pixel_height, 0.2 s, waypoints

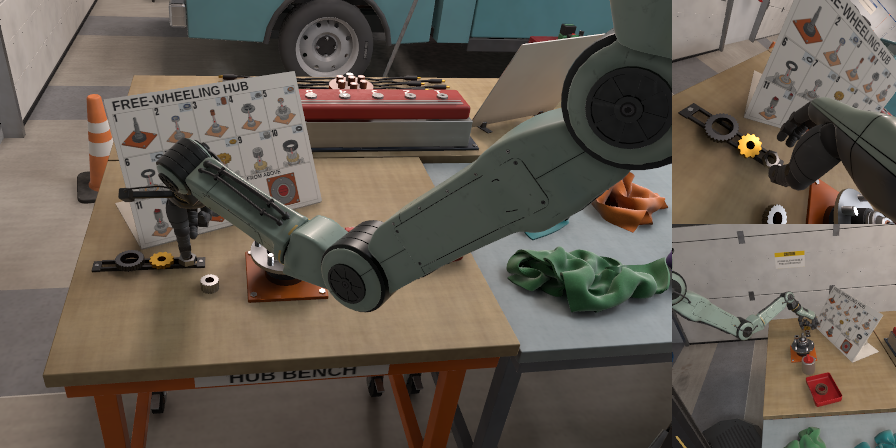R -239 716 975, 0 100 0, -15 0 99, 44, tips 19 25 149, 31 87 150, 8 88 150, -14 48 80. Camera 774, 4 56 83, 100 -7 0

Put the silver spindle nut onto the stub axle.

R185240057500500500501t500499500i500500500m500500500r500500500
